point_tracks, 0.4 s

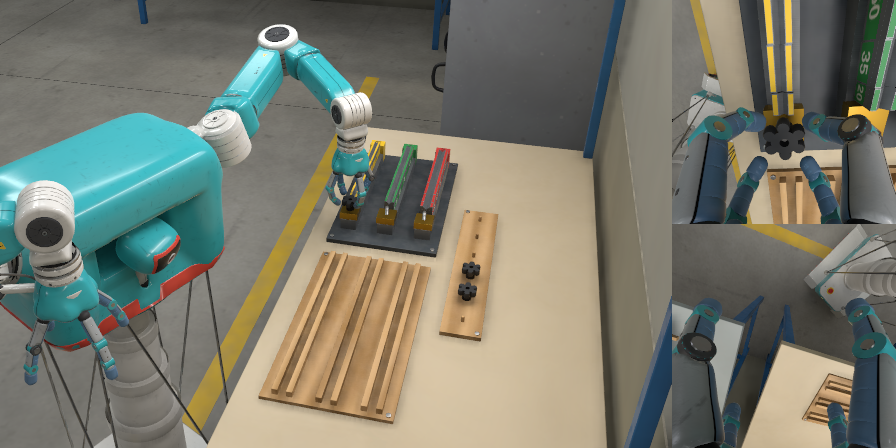R -351 168 1045, 0 83 56, 64 -43 64, 126, tips 0 -73 123, 72 0 123, 0 72 123, -72 0 123. L 32 -62 1730, 0 82 57, 88 -27 39, 48, tips 0 30 124, 30 0 123, 0 -31 123, -31 0 123. Base. Camera 1871, 0 -83 -56
0: (59.9, 276.5, 0.978)
1: (29.8, 375.7, 0.999)
2: (121.5, 318.7, 1.092)
3: (0.000, -0.073, 0.123)
4: (0.072, 0.000, 0.123)
5: (0.000, 0.072, 0.123)
6: (-0.072, 0.000, 0.123)
10: (349.7, 149.1, 1.662)
11: (362.2, 191.9, 1.743)
12: (335.9, 199.5, 1.717)
13: (0.000, 0.030, 0.124)
14: (0.030, 0.000, 0.123)
15: (0.000, -0.031, 0.123)
16: (-0.031, 0.000, 0.123)
base: (0.000, 0.000, 0.000)

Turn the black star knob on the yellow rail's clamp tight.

0: (59.9, 276.6, 0.978)
1: (29.8, 375.7, 0.999)
2: (121.5, 318.7, 1.092)
10: (349.2, 149.1, 1.662)
11: (360.0, 192.8, 1.740)
12: (338.0, 198.8, 1.720)
13: (0.000, 0.023, 0.124)
14: (0.025, 0.000, 0.123)
15: (0.000, -0.026, 0.123)
16: (-0.026, 0.000, 0.123)
